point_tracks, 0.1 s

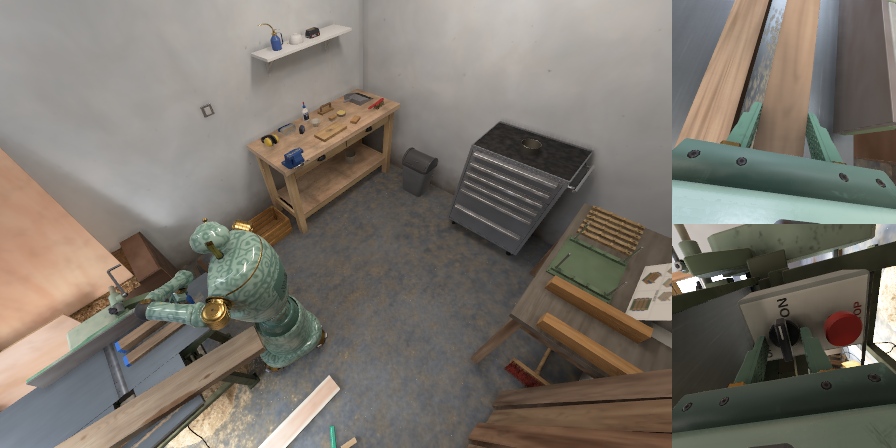R -815 496 1788, -73 55 -41, 8 65 75, 42. L -922 471 1529, -45 86 26, -68 -51 52, 55. Base. Camera 2236, -8 -65 -75
0: (227.8, 286.2, 1.837)
1: (209.7, 295.9, 1.764)
2: (213.7, 300.1, 1.811)
10: (178.2, 289.5, 1.498)
11: (169.5, 302.0, 1.548)
12: (174.4, 310.9, 1.510)
base: (0.000, 0.000, 0.000)

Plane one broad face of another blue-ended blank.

0: (227.9, 286.2, 1.837)
1: (209.8, 295.9, 1.764)
2: (213.7, 300.1, 1.811)
10: (178.5, 289.4, 1.499)
11: (170.4, 302.4, 1.548)
12: (174.5, 310.0, 1.514)
